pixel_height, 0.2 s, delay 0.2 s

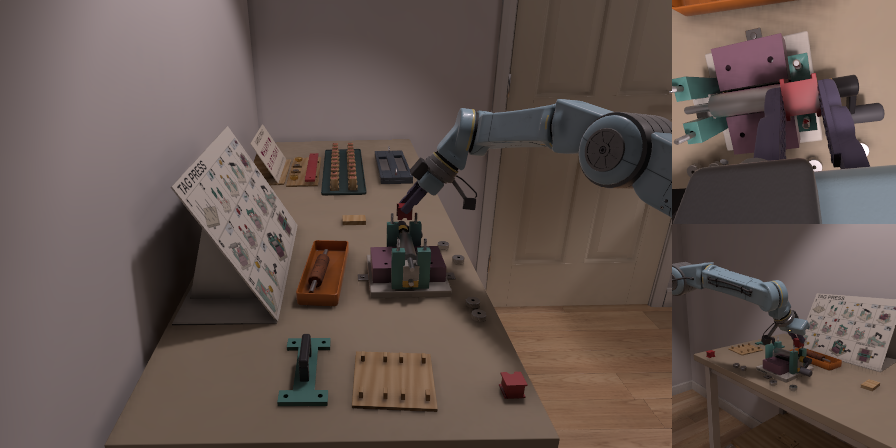R 136 391 952, -62 78 -1, 1 1 100, 24. Base. Camera 529, -1 41 91, 100 3 0

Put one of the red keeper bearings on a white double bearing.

R406208133500500500477 B500500500
